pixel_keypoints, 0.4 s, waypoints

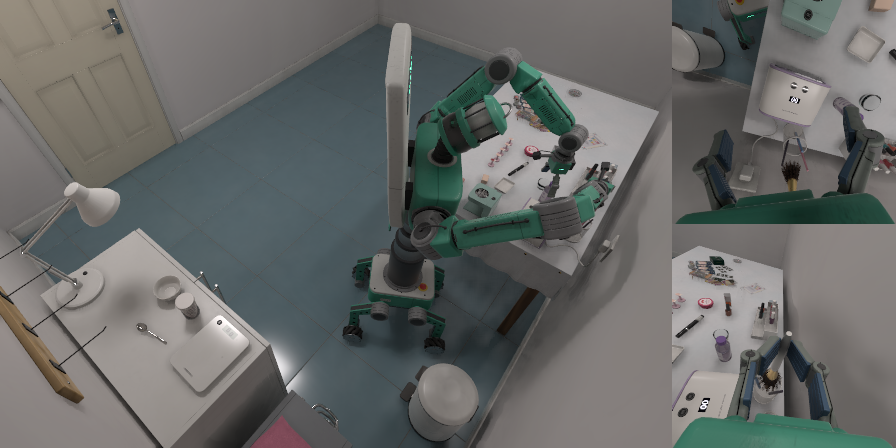R 960 -147 1409, 68 -26 69, 70 51 -50, 12. L 800 -152 1493, 1 63 78, 15 -77 62, 116. Base. Camera 1300, -1 -63 -78

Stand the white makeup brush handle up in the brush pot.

R740485576747471567752475571 L722403500 B500500500
